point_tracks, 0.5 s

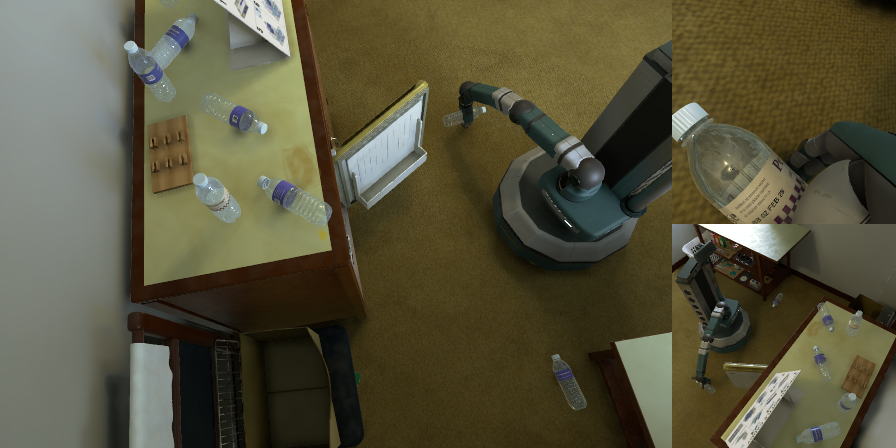R 653 -553 2222, 0 -18 98, 28 94 17, 54, tips 15 12 125, 21 81 125, 4 82 126. Base. Camera 2001, -12 -35 -93
0: (469.8, 113.3, 2.103)
1: (460.9, 107.8, 2.215)
2: (464.3, 122.1, 2.228)
3: (0.015, 0.012, 0.125)
4: (0.021, 0.081, 0.125)
5: (0.004, 0.082, 0.126)
base: (0.000, 0.000, 0.000)

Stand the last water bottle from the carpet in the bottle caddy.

0: (463.3, 121.8, 2.051)
1: (457.9, 113.7, 2.156)
2: (458.0, 125.9, 2.174)
3: (0.017, 0.044, 0.118)
4: (0.020, 0.057, 0.121)
5: (0.004, 0.069, 0.123)
